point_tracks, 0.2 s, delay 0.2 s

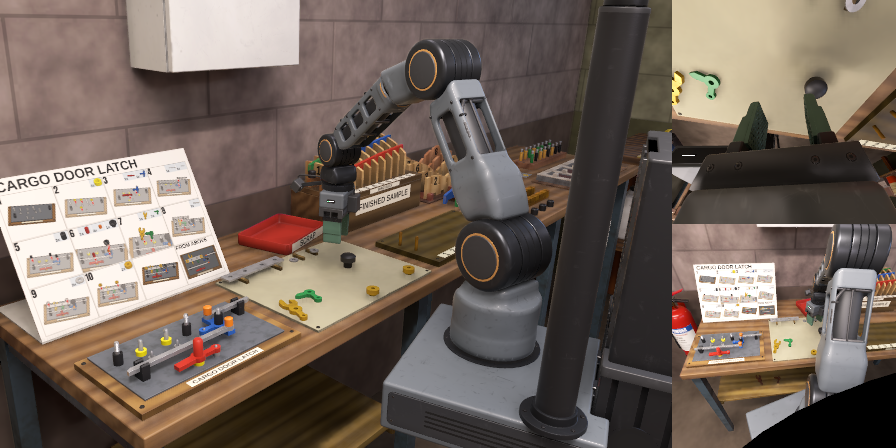R 0 20 1356, -4 95 32, 28 -30 91, 47. Base. Camera 562, 3 -94 -33
0: (337.1, 179.5, 1.317)
1: (330.5, 237.0, 1.325)
2: (339.1, 227.5, 1.386)
base: (0.000, 0.000, 0.000)

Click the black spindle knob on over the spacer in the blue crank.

0: (349.0, 188.1, 1.362)
1: (340.7, 243.2, 1.373)
2: (352.2, 234.2, 1.431)
